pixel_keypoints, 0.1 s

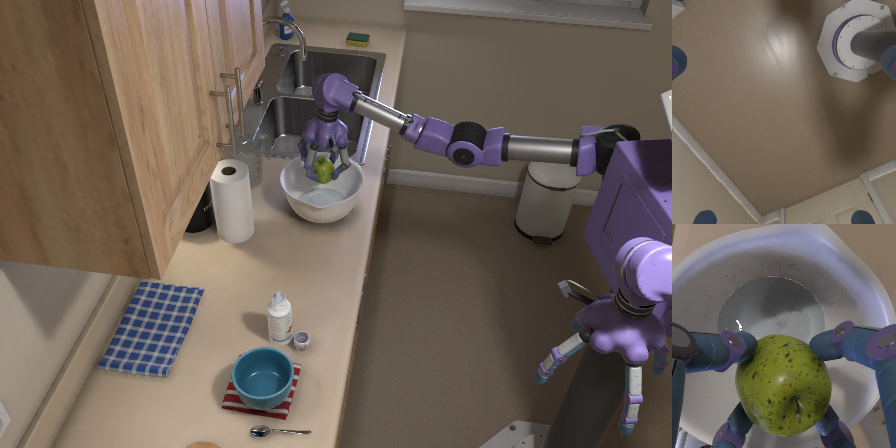R -42 -166 1978, -11 75 65, -83 -43 36, 67, tips 0 -43 179, 42 0 178, 0 44 178, -47 1 179. L 477 266 1192, -2 74 67, -10 -67 73, 195, tips 0 110 179, 110 0 179, 0 -110 179, -110 0 179. Camera 1376, 2 -74 -67

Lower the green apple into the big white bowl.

R490381519496437520477423517t500517494i479500491m499477491r526499490 L782656500740648500786797500
